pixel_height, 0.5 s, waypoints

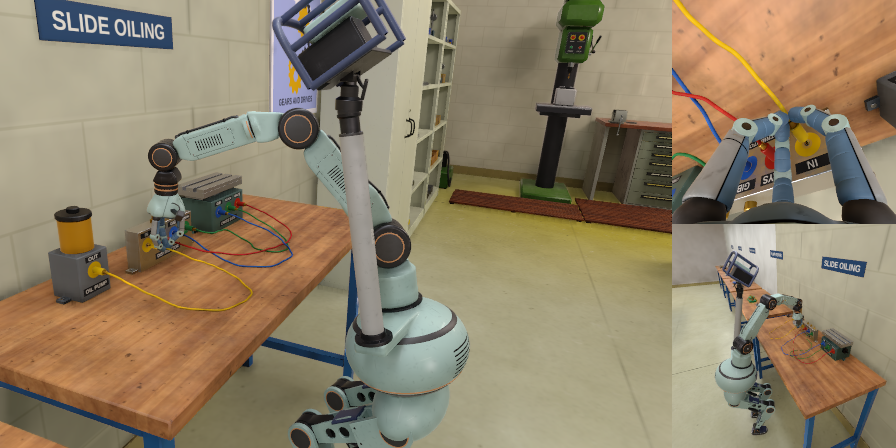R -438 495 1223, -6 100 2, -98 -6 -17, 0, tips 0 -2 146, 11 8 146, -7 1 143. Base. Camera 575, 2 32 95, 100 -5 0

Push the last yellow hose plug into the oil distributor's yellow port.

R163244077500500500501t500514491i481488488m513495492 B500500500
